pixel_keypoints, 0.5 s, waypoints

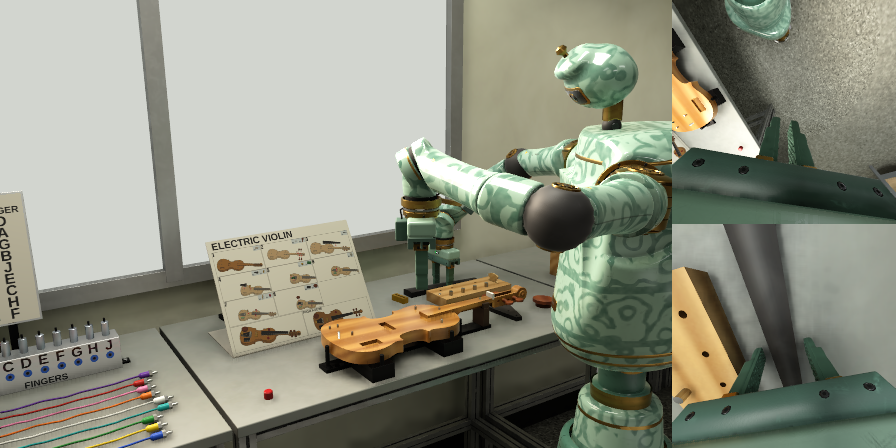R 338 189 2048, 3 97 23, -48 -19 85, 54. L 153 101 1153, 4 97 23, -12 23 -96, 13. Base. Camera 684, -3 -97 -23

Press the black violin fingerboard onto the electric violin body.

R605533500607589510603586490 L584485500 B500500500
